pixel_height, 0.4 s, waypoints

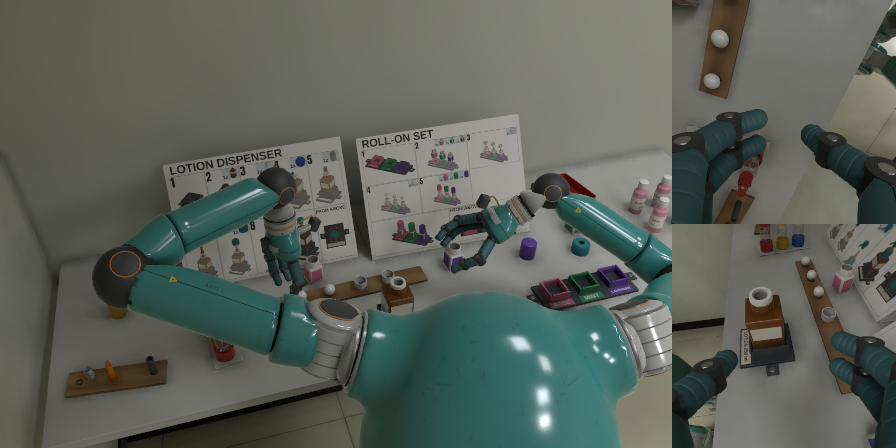R 213 888 999, -82 56 -12, -15 -1 99, 73, tips 0 -46 145, 12 45 147, -12 44 147. L -122 876 903, 1 100 0, 54 0 -84, 26, tips 0 22 145, 12 -21 146, -12 -22 147. Base. Camera 1058, -2 63 78, 100 3 0

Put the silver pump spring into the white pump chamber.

R450251170500500500501t500500500i500500500m500500500 L212299172502497501501t500500500i500500500m500500500 B500500500
